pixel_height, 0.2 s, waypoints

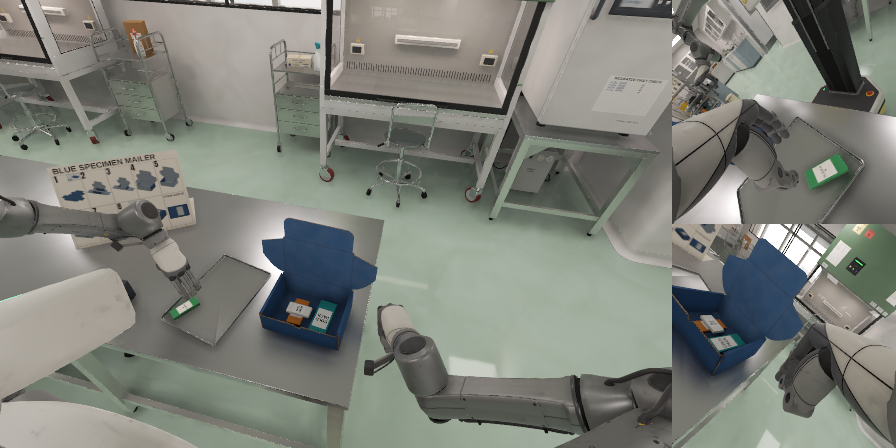R 133 730 422, -2 97 26, -9 -26 96, 0, tips 23 48 87, 19 51 134, 7 47 81, -11 44 72. L -428 777 586, 8 100 3, -73 3 69, 53, tips 13 -17 134, 25 -86 135, 6 -86 135, -11 -85 131. Base. Camera 894, 2 66 75, 100 -3 0

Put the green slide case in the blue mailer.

R381332164t500500501i500501501m500500499r500500500 L173287111499504500495t500499500i500502500m500502500r500501500 B500500500
